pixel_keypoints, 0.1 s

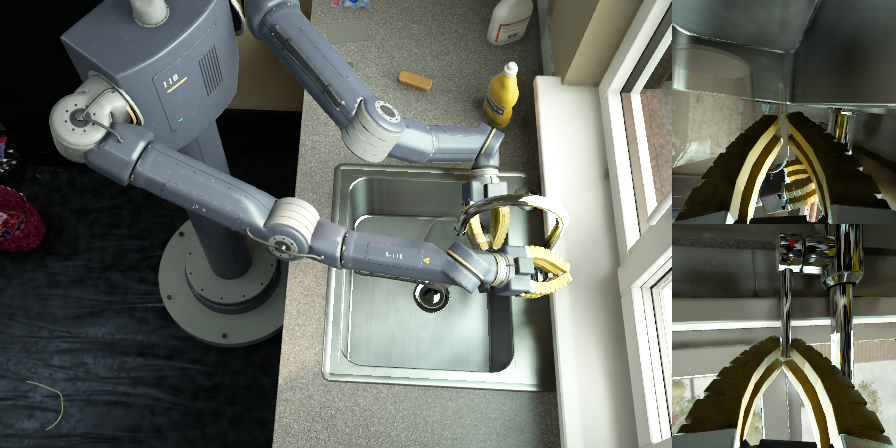R 461 103 1489, 92 9 38, -4 -95 30, 0. L 338 57 1645, 2 100 -7, 97 0 24, 6. Camera 2457, -1 -44 -90

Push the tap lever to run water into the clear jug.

R674569498722582500720568500 L647457500653536499644537500
